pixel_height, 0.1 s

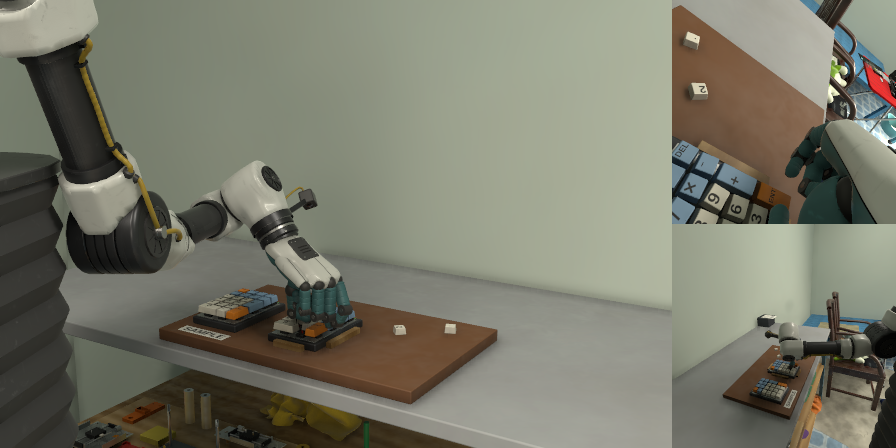R -30 436 1212, 0 100 0, 78 0 -62, 15, tips 17 26 106, 17 68 107, 6 43 74, -10 41 66, -21 40 59. Base. Camera 485, 0 22 97, 100 1 0

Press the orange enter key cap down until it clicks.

R322329049497500497499t500500500i500500500m500500500r500500500l500500500 B500500500
